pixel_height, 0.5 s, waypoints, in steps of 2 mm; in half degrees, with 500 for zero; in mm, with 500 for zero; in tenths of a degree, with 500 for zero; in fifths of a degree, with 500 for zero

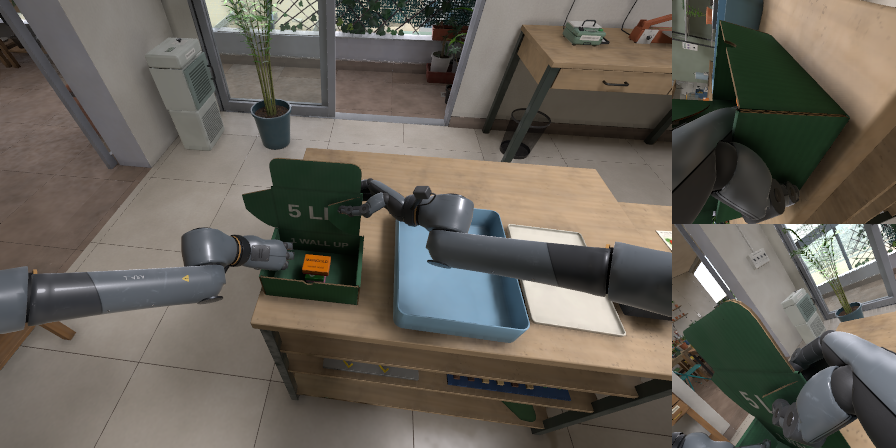R 14 478 468, -92 36 -16, -18 -1 98, 9, tips 18 43 119, 25 66 123, 6 71 123, -15 73 121. L -149 636 446, -3 80 60, -100 -6 4, 3, tips 16 -35 123, 24 -54 123, 6 -55 124, -13 -56 120. Base. Head 0 49. Camera 1438, 0 75 66, 100 0 0

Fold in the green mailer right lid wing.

R342205479493500500491t501516494i499481494m500493499r500491500 L275261395499499501497t506469485i499514494m500508496r500504498 B500500500
